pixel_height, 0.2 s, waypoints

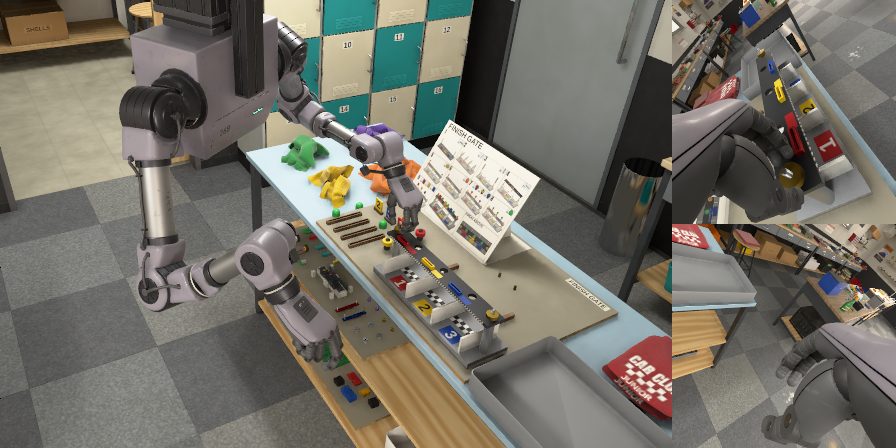R -1 879 855, 0 100 0, 87 0 -50, 43, tips 15 18 124, 23 76 125, 5 76 125, -11 40 65, -27 38 59. L 222 1034 1510, -2 100 0, -59 -1 81, 32, tips 14 -23 124, 23 -70 125, 5 -70 125, -11 -41 64, -27 -37 58. Base. Camera 1203, 2 57 82, 100 -4 0

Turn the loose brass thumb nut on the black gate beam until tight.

R314354324500500500499t500500500i500501500m500500500r500500500l500500500 L399224170500442499499t501500500i500500500m500500500r500501502l500500501 B500500500
